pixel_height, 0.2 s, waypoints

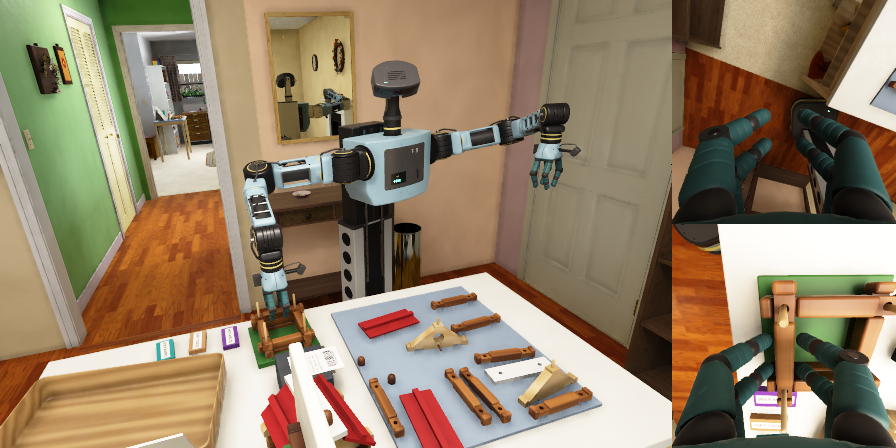R -195 606 935, 0 100 0, 35 0 -94, 24, tips 18 -20 130, 19 20 131, -19 20 130, -19 -20 131. L 673 372 1263, 0 100 0, -80 0 -60, 27, tips 19 22 131, 19 -22 131, -19 -22 131, -19 22 131. Base. Camera 674, -2 36 93, 100 5 0

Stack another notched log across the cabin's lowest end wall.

R276307076500500500502t500499501i500500500m500501500r500498500 L544182302500500500499t500500500i500500500m500500500r500500500 B500500500
